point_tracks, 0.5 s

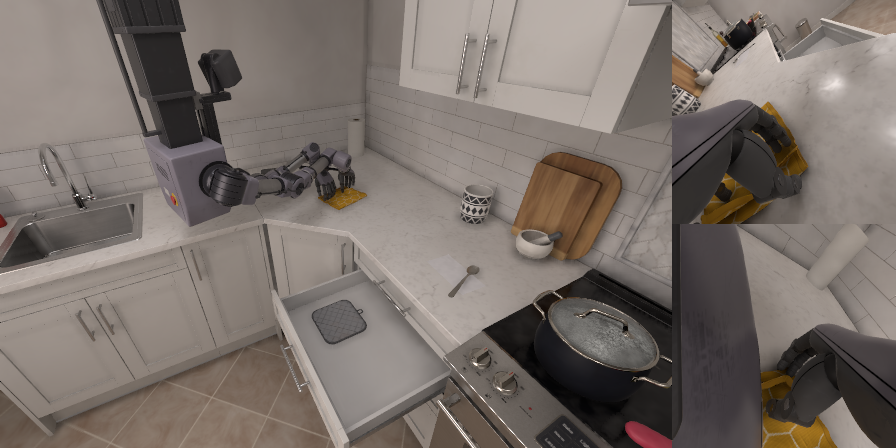R 40 -191 1694, 3 85 53, 18 -53 83, 40, tips 15 19 124, 23 74 125, 5 74 125, -13 75 122, -34 75 109. L -66 -142 1622, 3 84 54, -58 -42 70, 40, tips 15 -20 124, 23 -74 125, 5 -75 125, -13 -75 122, -34 -76 109. Base. Camera 1052, -3 -84 -53
0: (342.2, 165.8, 1.630)
1: (341.6, 189.5, 1.669)
2: (343.4, 184.6, 1.719)
3: (0.015, 0.019, 0.124)
4: (0.023, 0.074, 0.125)
5: (0.005, 0.074, 0.125)
6: (-0.013, 0.075, 0.122)
7: (-0.034, 0.075, 0.109)
10: (320.8, 173.2, 1.558)
11: (318.9, 193.0, 1.643)
12: (325.3, 197.2, 1.601)
13: (0.015, -0.020, 0.124)
14: (0.023, -0.074, 0.125)
15: (0.005, -0.075, 0.125)
16: (-0.013, -0.075, 0.122)
17: (-0.034, -0.076, 0.109)
base: (0.000, 0.000, 0.000)

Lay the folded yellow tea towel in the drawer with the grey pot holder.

0: (342.3, 166.9, 1.631)
1: (341.9, 190.0, 1.676)
2: (343.3, 186.2, 1.715)
3: (0.015, 0.025, 0.124)
4: (0.023, 0.067, 0.125)
5: (0.005, 0.067, 0.125)
6: (-0.013, 0.067, 0.122)
7: (-0.032, 0.068, 0.109)
10: (321.0, 174.0, 1.558)
11: (319.7, 194.2, 1.639)
12: (324.9, 197.6, 1.606)
13: (0.015, -0.025, 0.124)
14: (0.023, -0.067, 0.125)
15: (0.005, -0.067, 0.125)
16: (-0.013, -0.067, 0.122)
17: (-0.033, -0.070, 0.109)
